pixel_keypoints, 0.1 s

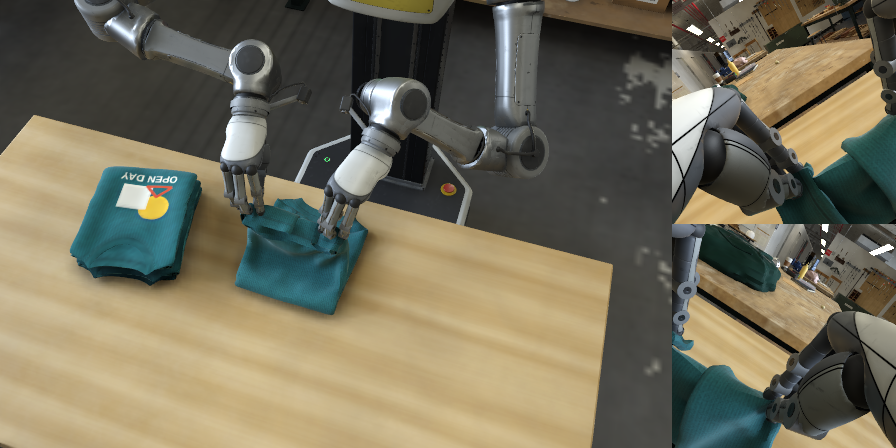R -137 -33 1198, 3 85 52, -21 51 -83, 0, tips 17 42 135, 26 55 136, 6 57 136, -11 51 132. L -9 3 1170, -27 77 58, 41 -46 79, 0, tips 17 -42 135, 26 -57 137, 7 -59 136, -11 -51 131. Base. Camera 1908, 0 -60 -80

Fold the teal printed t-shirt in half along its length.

R404386475414476481410485481t506541478i493475487m500488493r500501500 L508426475491508480486517480t506460478i492527487m498513493r500500500 B500500500
